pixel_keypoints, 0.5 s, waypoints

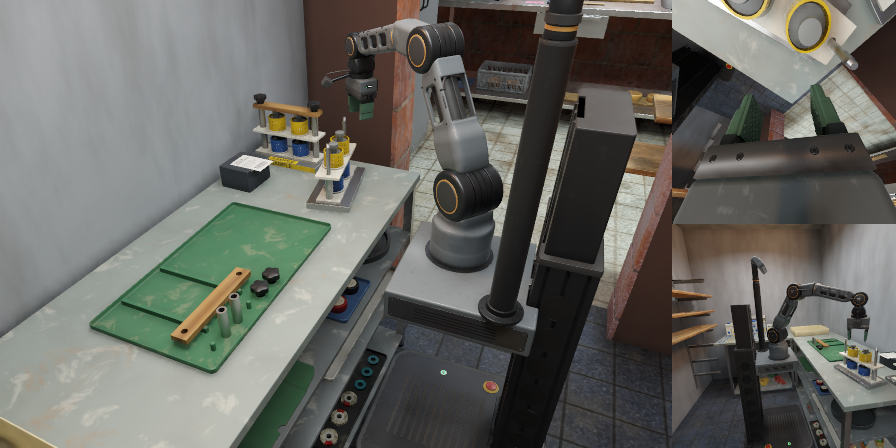R 72 -329 1460, 1 84 55, -42 -49 76, 60. Base. Camera 1575, -2 -84 -55

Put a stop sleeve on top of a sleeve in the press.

R495304394500376404489366391 B500500500
